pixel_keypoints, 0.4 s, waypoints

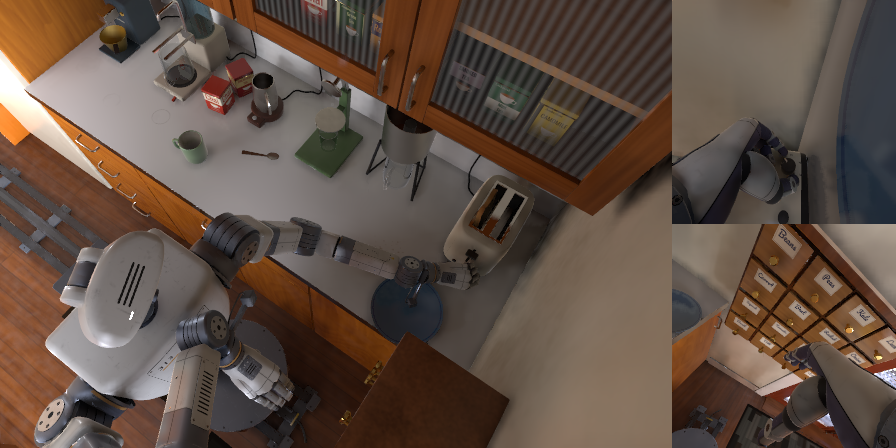R -148 321 985, -2 42 91, 83 52 -22, 96, tips 15 -12 123, 21 106 124, 4 106 125, -13 107 122, -28 104 102. L 408 151 1407, 64 -17 75, -76 -31 58, 17, tips 15 -24 124, 15 -69 125, 6 -43 74, -10 -40 66, -21 -39 59. Base. Camera 1376, 2 -42 -91

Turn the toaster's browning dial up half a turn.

Rt500500500 L614587501627569499636574503t500496500i500504500m500500500r500500500l500500499 B500500500
